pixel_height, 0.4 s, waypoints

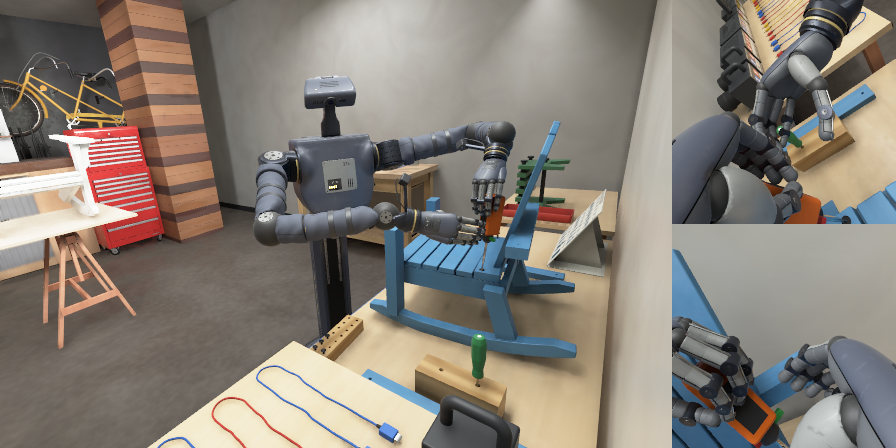R 327 283 829, 82 28 50, 53 -2 -85, 65, tips 15 7 124, 21 87 125, 4 87 125, -12 88 122, -28 89 109. L 378 260 870, -3 100 -4, 60 5 80, 5, tips 20 -43 120, 21 -59 124, 4 -67 125, -12 -80 122, -27 -71 110. Base. Camera 664, -2 30 95, 100 7 0

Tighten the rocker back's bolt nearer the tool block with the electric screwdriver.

R467222380500500500501t500500500i500500500m500501499r500500500l500500500 L477209401499500495526t493523505i500491502m500499502r500512500l500500500 B500500500
